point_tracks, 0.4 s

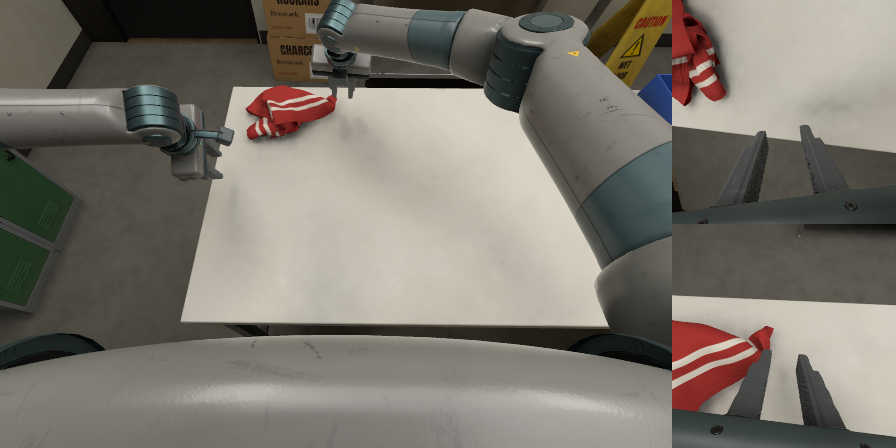R 18 -352 842, 4 5 100, 99 11 -4, 31. L -274 -136 720, -3 8 100, 9 99 -8, 40. Base. Head 0 63. Camera 1473, 0 -45 -89
0: (340.8, 66.3, 0.722)
1: (332.2, 89.9, 0.843)
2: (351.3, 91.6, 0.841)
10: (192.6, 146.3, 0.601)
11: (215.3, 176.5, 0.718)
12: (213.8, 150.6, 0.723)
base: (0.000, 0.000, 0.000)
head: (0.001, 1.097)

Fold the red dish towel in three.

0: (333.9, 63.9, 0.745)
1: (323.2, 86.5, 0.864)
2: (341.8, 85.5, 0.866)
10: (192.6, 146.3, 0.601)
11: (215.3, 176.5, 0.718)
12: (213.9, 150.6, 0.723)
